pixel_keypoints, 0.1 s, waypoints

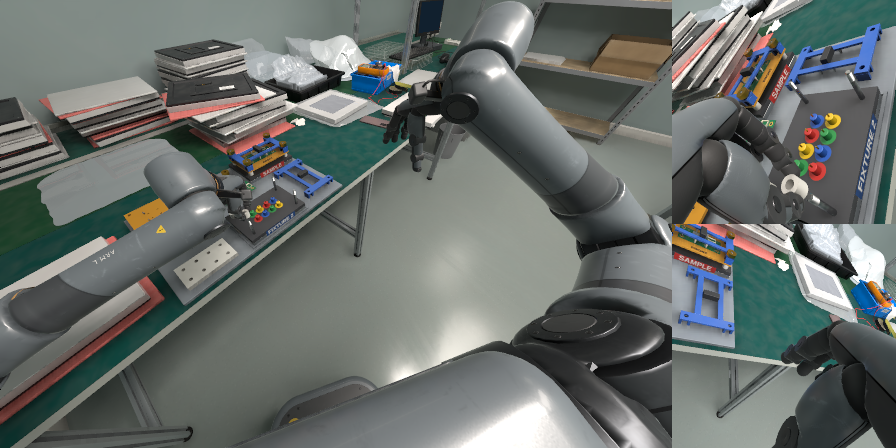R 146 -160 488, 0 66 75, -29 -72 63, 96, tips 17 -13 122, 29 106 123, 6 107 125, -18 107 121. L -234 -33 565, -1 61 79, 8 79 -60, 4, tips 16 -31 123, 24 -58 125, 6 -45 64, -14 -42 57. Base. Camera 526, 0 -66 -75

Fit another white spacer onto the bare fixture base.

R581298500 L391426508408485511409478503t504490497i499510496m500499499r500499499 B500500500
